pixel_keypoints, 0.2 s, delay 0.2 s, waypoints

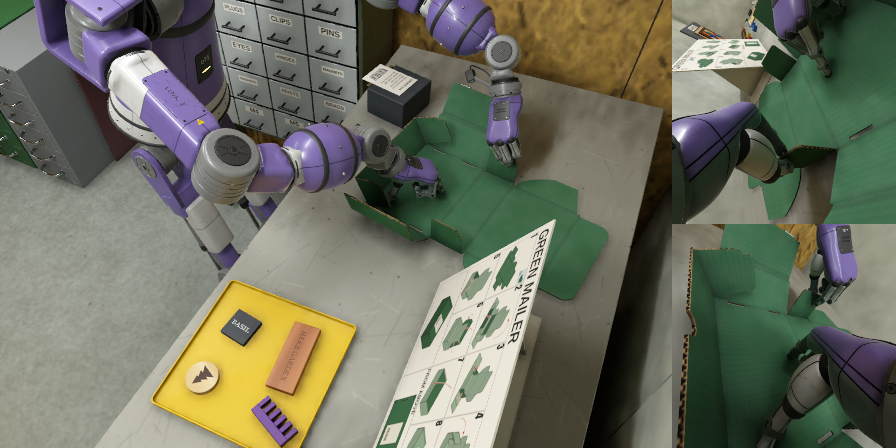R 174 -62 1211, 9 62 78, 97 -22 6, 79, tips 15 -20 118, 16 105 124, 6 44 74, -10 40 66. L 373 -138 1198, 44 67 59, 40 -74 55, 0, tips 15 -41 124, 17 -53 125, 6 -43 71, -10 -40 63. Base. Camera 914, -5 -63 -77

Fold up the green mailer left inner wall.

R578408513557472511593462512t502504502i502487504m500500500r500500500 L642322499659383501657395498t506465480i506533479m500500495r500500495 B500500500
